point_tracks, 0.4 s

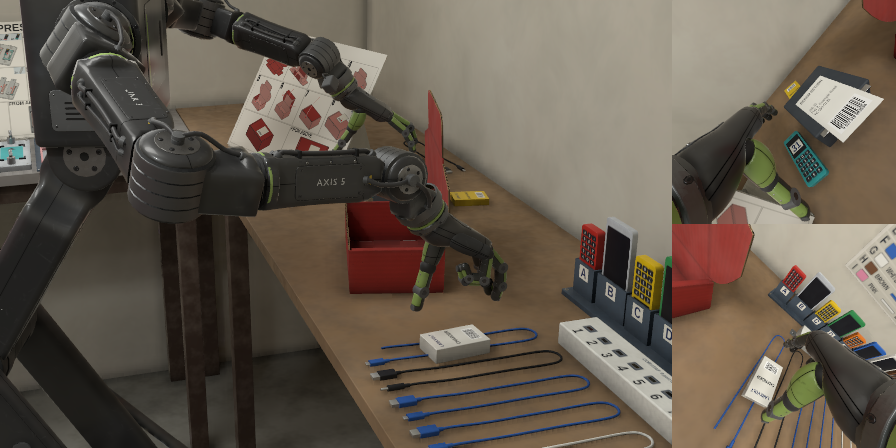R 166 100 1408, 0 94 35, 93 -13 35, 96, tips 15 -12 123, 24 106 124, 6 106 125, -10 40 66, -21 39 59. L 78 -142 2044, 3 92 38, -100 3 -1, 96, tips 15 31 112, 21 -124 112, 4 -124 114, -13 -125 110, -29 -121 89. Base. Camera 1471, -1 -94 -35
0: (458.4, 214.2, 1.365)
1: (417.3, 301.9, 1.387)
2: (491.0, 288.7, 1.428)
3: (0.015, -0.012, 0.123)
4: (0.024, 0.106, 0.124)
5: (0.006, 0.106, 0.125)
6: (-0.010, 0.040, 0.066)
7: (-0.021, 0.039, 0.059)
10: (372.7, 94.8, 1.998)
11: (344.7, 153.5, 2.044)
12: (402.1, 151.6, 2.045)
13: (0.015, 0.031, 0.112)
14: (0.021, -0.124, 0.112)
15: (0.004, -0.124, 0.114)
16: (-0.013, -0.125, 0.110)
17: (-0.029, -0.121, 0.089)
base: (0.000, 0.000, 0.000)

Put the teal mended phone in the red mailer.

3: (0.015, -0.012, 0.122)
4: (0.023, 0.105, 0.124)
6: (-0.010, 0.040, 0.065)
7: (-0.022, 0.039, 0.059)
10: (378.3, 97.7, 2.007)
11: (349.9, 157.9, 2.037)
12: (405.0, 153.6, 2.063)
